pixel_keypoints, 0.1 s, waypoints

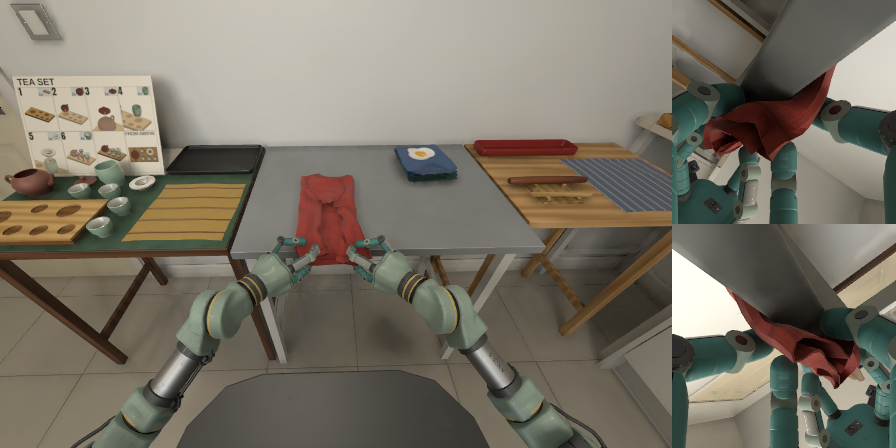R 45 60 644, -65 -39 65, -65 73 -21, 24, tips 0 -15 141, 31 16 147, -8 5 139. L -64 60 641, 61 -42 68, -69 -70 19, 37, tips 0 23 145, 32 -18 148, -17 -10 144. Base. Camera 485, 0 -75 -67

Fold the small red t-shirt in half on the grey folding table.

R557573497522528493514541498t500494503i485493495m493504504 L433577498466526495478546500t500502501i489506498m499500501 B500500500
